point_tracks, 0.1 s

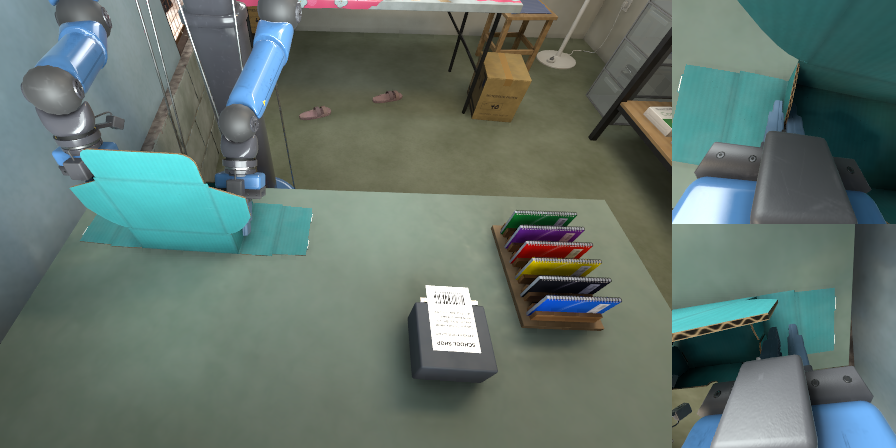R -465 -50 687, -2 76 66, -100 -3 1, 15. L -207 10 733, -4 96 27, -100 -5 2, 7. Base. Camera 1455, 1 -60 -80
0: (83.3, 146.7, 0.609)
1: (119.5, 199.4, 0.687)
2: (102.8, 198.9, 0.687)
10: (239.5, 173.3, 0.700)
11: (235.6, 227.3, 0.733)
12: (247.7, 227.9, 0.733)
base: (0.000, 0.000, 0.000)

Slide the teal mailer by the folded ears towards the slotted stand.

0: (73.7, 155.8, 0.616)
1: (114.0, 202.4, 0.705)
2: (97.8, 201.9, 0.705)
10: (255.1, 174.6, 0.702)
11: (250.6, 228.5, 0.734)
12: (262.7, 229.0, 0.734)
